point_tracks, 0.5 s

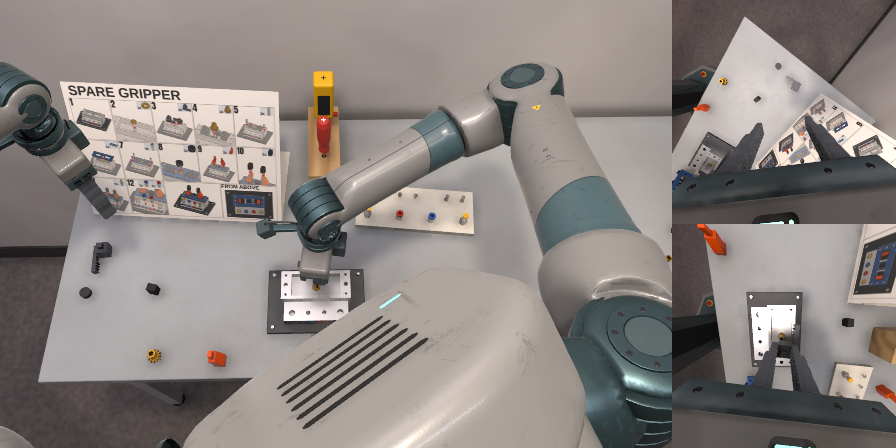R -30 91 1004, -1 44 90, 12 -89 44, 23. L -423 -51 917, -1 45 90, -71 -63 31, 77. Base. Camera 1053, 1 -44 -90
0: (318.5, 245.4, 0.897)
1: (318.0, 281.3, 0.995)
2: (321.0, 260.3, 1.014)
10: (60.2, 155.3, 0.809)
11: (76.3, 177.1, 0.932)
12: (107.9, 211.4, 0.902)
base: (0.000, 0.000, 0.000)

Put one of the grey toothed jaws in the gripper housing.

0: (333.1, 252.7, 0.914)
1: (333.0, 285.8, 1.013)
2: (332.7, 269.1, 1.029)
10: (63.8, 190.9, 0.905)
11: (88.2, 204.2, 1.029)
12: (96.4, 240.1, 0.996)
